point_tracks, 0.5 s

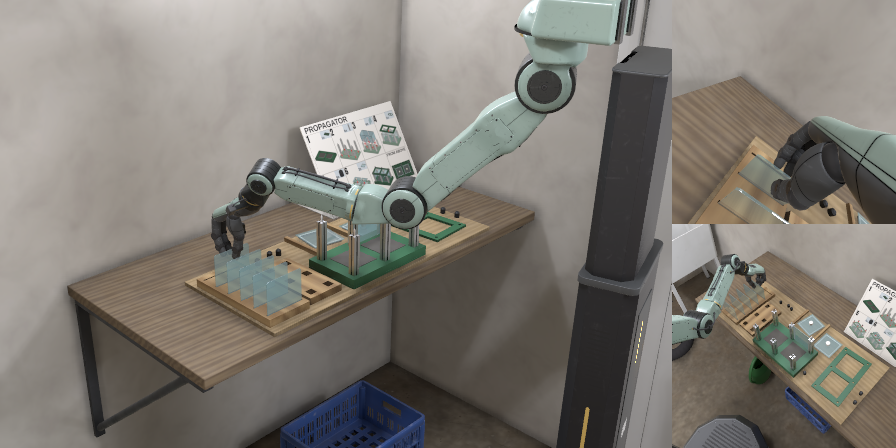R -267 68 2113, 1 91 42, -71 -29 64, 15, tips 19 39 149, 31 73 150, 8 73 150, -13 48 79. Base. Camera 1913, 0 -91 -41
0: (227.2, 206.6, 2.063)
1: (234.4, 252.1, 2.102)
2: (225.8, 247.8, 2.125)
3: (0.019, 0.039, 0.149)
4: (0.031, 0.073, 0.150)
5: (0.008, 0.073, 0.150)
6: (-0.013, 0.048, 0.079)
base: (0.000, 0.000, 0.000)

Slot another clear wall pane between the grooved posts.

0: (228.3, 213.9, 2.071)
1: (235.2, 259.0, 2.110)
2: (226.6, 254.6, 2.133)
4: (0.031, 0.072, 0.150)
